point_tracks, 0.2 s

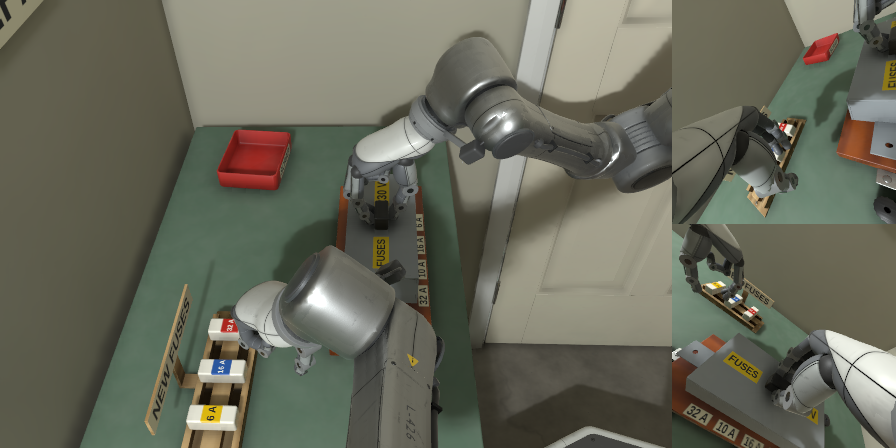R 63 -18 858, 4 71 71, -100 -1 6, 14, tips 16 34 134, 26 64 135, 7 64 136, -11 43 68. L -61 154 731, 4 71 70, 74 45 -50, 37, tips 14 -24 134, 25 -77 135, 7 -77 136, -11 -43 71. Base. Camera 713, -4 -71 -71
0: (380.6, 142.7, 0.773)
1: (391.4, 210.2, 0.857)
2: (367.3, 210.0, 0.859)
3: (0.016, 0.034, 0.134)
4: (0.026, 0.064, 0.135)
5: (0.007, 0.064, 0.136)
6: (-0.011, 0.043, 0.068)
10: (273.5, 286.8, 0.647)
11: (301.6, 363.3, 0.716)
12: (269.0, 337.1, 0.745)
13: (0.014, -0.024, 0.134)
14: (0.025, -0.077, 0.135)
15: (0.007, -0.077, 0.136)
16: (-0.011, -0.043, 0.071)
base: (0.000, 0.000, 0.000)

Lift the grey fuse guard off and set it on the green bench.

0: (373.4, 121.9, 0.753)
1: (380.5, 193.1, 0.837)
2: (365.8, 193.1, 0.838)
3: (0.018, 0.061, 0.123)
4: (0.024, 0.052, 0.131)
5: (0.006, 0.050, 0.128)
6: (-0.011, 0.043, 0.066)
10: (261.0, 285.4, 0.646)
11: (287.7, 363.8, 0.715)
12: (261.4, 332.8, 0.748)
13: (0.015, -0.024, 0.134)
15: (0.007, -0.078, 0.136)
